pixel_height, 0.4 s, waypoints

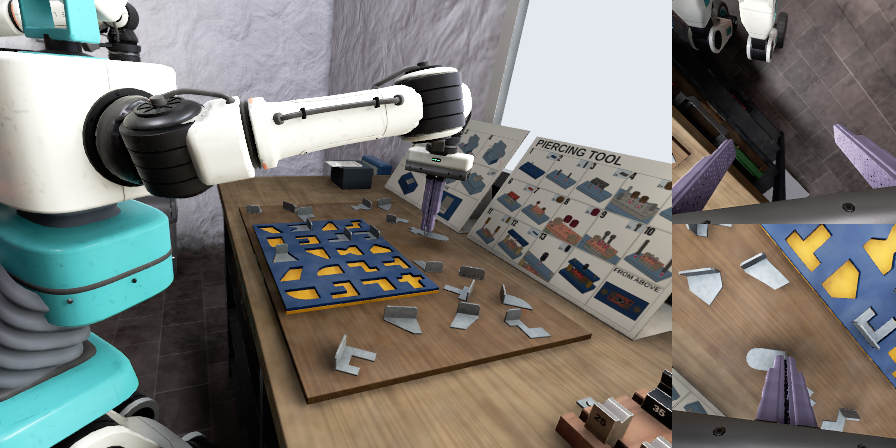R 229 292 782, 0 100 0, -87 0 50, 1. L -480 168 926, 0 100 1, -98 0 21, 128. Base. Camera 350, 3 36 93, 100 -8 0

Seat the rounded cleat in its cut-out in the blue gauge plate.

R360216074500537500499 L133134182 B500500500
